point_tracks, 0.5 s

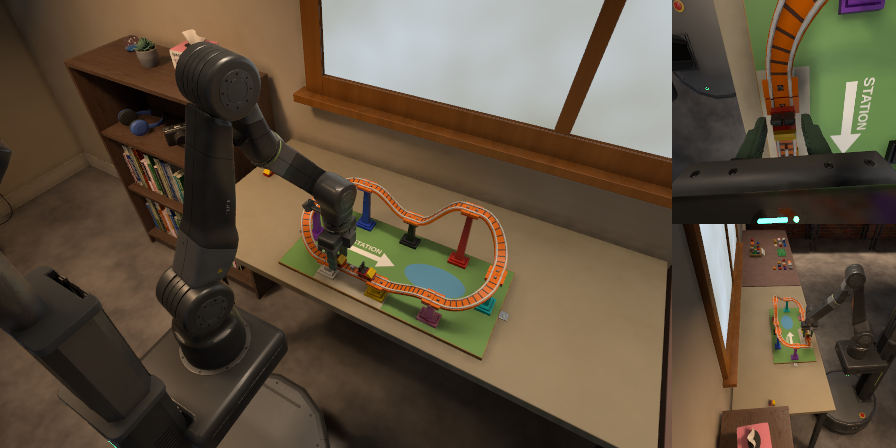R 6 92 1086, 2 72 69, 52 -60 61, 42. Base. Camera 1706, -2 -72 -70
0: (336.1, 225.3, 1.003)
1: (330.9, 266.0, 1.067)
2: (343.2, 250.4, 1.105)
base: (0.000, 0.000, 0.000)

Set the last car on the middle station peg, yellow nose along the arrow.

0: (334.6, 209.1, 0.973)
1: (329.2, 251.9, 1.038)
2: (342.1, 236.5, 1.075)
